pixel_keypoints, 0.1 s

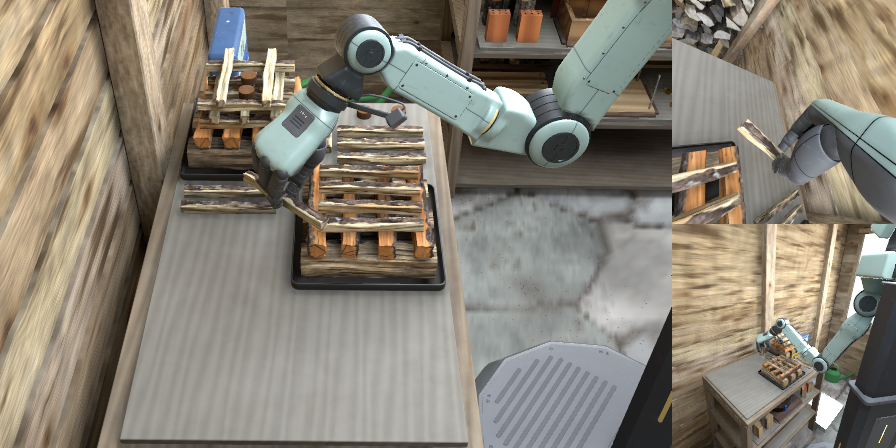R -80 -46 1276, -20 58 79, -70 48 -53, 5, tips 20 39 148, 22 71 151, 8 54 76, -14 51 68. Base. Camera 1015, 1 -73 -69

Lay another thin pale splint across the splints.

R481368502475439502464447506t502511497i502489497m500500500r500500500
